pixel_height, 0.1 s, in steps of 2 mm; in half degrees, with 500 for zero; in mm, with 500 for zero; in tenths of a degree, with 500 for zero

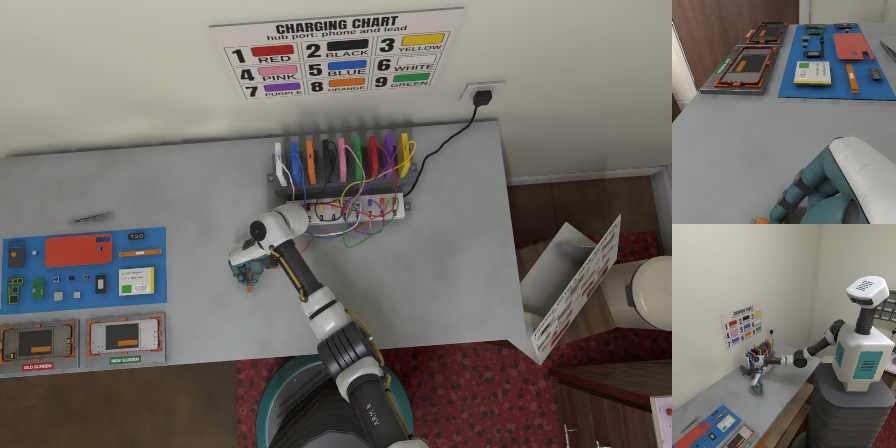R -227 1253 72, -3 79 -62, -99 4 9, 0, tips 16 39 123, 17 53 125, 7 45 63, -10 43 56, -22 42 51. Base. Camera 2091, -1 99 17, 100 1 0

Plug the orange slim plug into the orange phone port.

R247279422499500488500t501496500i500504500m500500501r500500500l501499501 B500500500
